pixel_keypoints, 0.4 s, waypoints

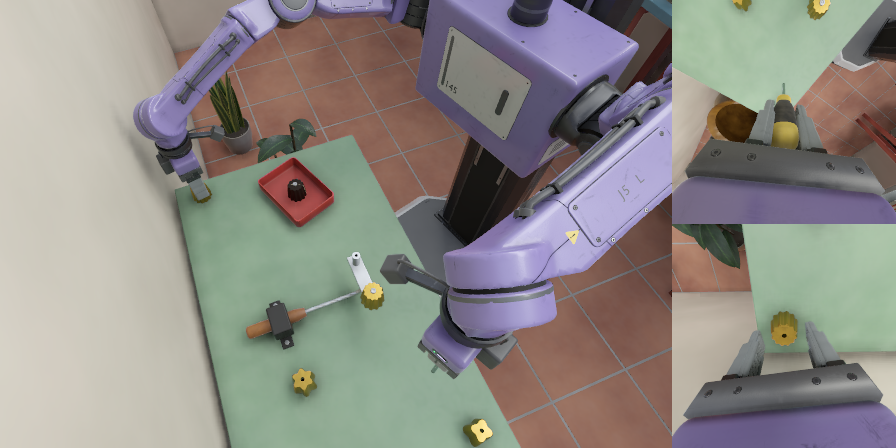R -323 -94 968, 4 51 86, 51 73 -46, 59. L 141 153 517, 5 51 86, 70 -63 33, 28. Base. Camera 823, -3 -51 -86

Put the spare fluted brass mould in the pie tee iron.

R346400525358431522370466524 L633637500617674491607691509
